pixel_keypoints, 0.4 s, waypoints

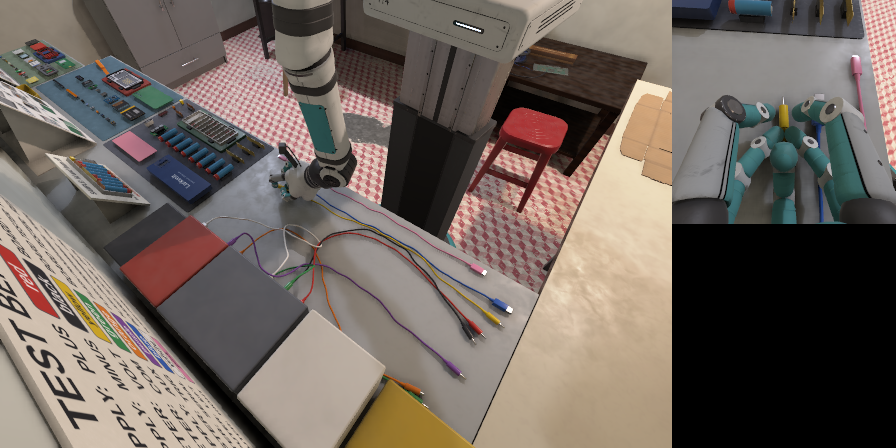R -144 -104 894, -59 8 80, 80 19 57, 23, tips 0 -29 147, 26 -9 146, 5 7 146, 12 -17 93, -7 -3 146. Base. Camera 669, -3 -60 -80

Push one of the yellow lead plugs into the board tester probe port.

R471433502443443505455447499t500500500i500500500m498498499r500500500l502501499 B500500500
